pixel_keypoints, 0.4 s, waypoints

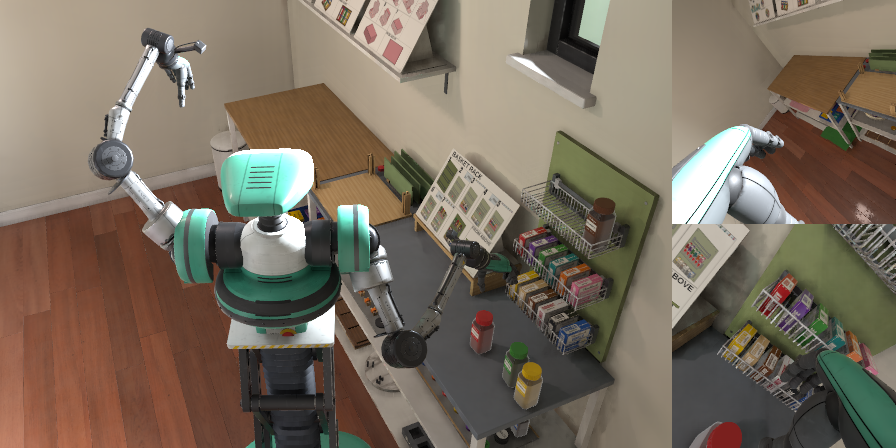R 471 173 1851, 16 77 61, 90 -37 23, 67, tips 15 5 125, 21 88 126, 4 87 125, -13 88 122, -28 90 109. L -429 -371 1780, 4 80 60, -1 60 -80, 96, tips 15 12 123, 21 -106 124, 4 -106 125, -13 -107 122, -28 -104 102. Base. Camera 1543, -4 -80 -60

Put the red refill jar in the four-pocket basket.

R645583534635632535656617533t500500500i500500500m500500500r500500500l500500500 L342245500 B500500500
